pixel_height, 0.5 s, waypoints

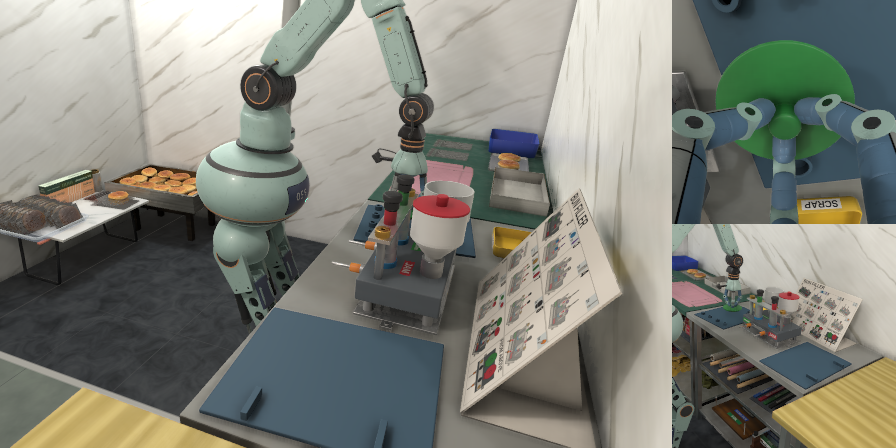R 209 444 1144, 0 100 0, 79 0 61, 17, tips 0 -16 146, 15 9 146, -14 9 146. Base. Camera 543, 2 41 91, 100 -5 0

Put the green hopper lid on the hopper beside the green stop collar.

R423159246500498500485t500511495i485492492m515492492 B500500500
